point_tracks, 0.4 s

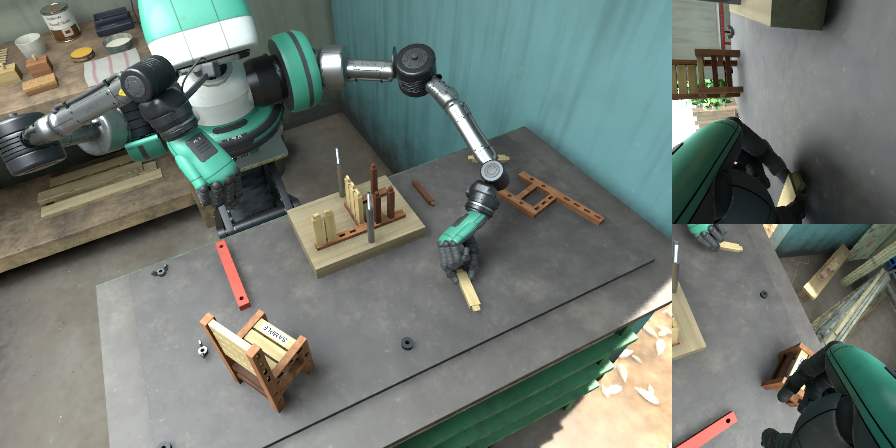R -199 -46 791, -12 59 80, 81 53 -27, 16, tips 15 25 125, 15 68 125, 7 43 74, -9 40 66, -21 39 60. L 268 111 974, 20 98 5, 98 -21 6, 9, tips 15 -28 124, 15 -61 125, 6 -44 74, -10 -40 66, -21 -39 59. Base. Camera 843, -9 -67 -74
0: (213.8, 145.4, 0.696)
1: (212.2, 190.8, 0.796)
2: (227.5, 201.4, 0.786)
3: (0.015, 0.025, 0.125)
4: (0.015, 0.068, 0.125)
5: (0.007, 0.043, 0.074)
6: (-0.009, 0.040, 0.066)
7: (-0.021, 0.039, 0.060)
10: (450.4, 219.9, 0.968)
11: (467.7, 273.8, 0.975)
12: (454.5, 276.7, 0.974)
13: (0.015, -0.028, 0.124)
14: (0.015, -0.061, 0.125)
15: (0.006, -0.044, 0.074)
16: (-0.010, -0.040, 0.066)
17: (-0.021, -0.039, 0.059)
base: (0.000, 0.000, 0.000)

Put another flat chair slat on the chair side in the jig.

0: (248.4, 164.2, 0.694)
1: (253.5, 181.3, 0.814)
2: (264.1, 197.1, 0.807)
5: (0.007, 0.043, 0.073)
10: (453.4, 205.6, 0.942)
11: (468.4, 262.4, 0.942)
12: (458.7, 264.1, 0.942)
13: (0.016, -0.039, 0.122)
14: (0.017, -0.051, 0.122)
15: (0.006, -0.044, 0.069)
16: (-0.010, -0.040, 0.062)
17: (-0.020, -0.039, 0.056)
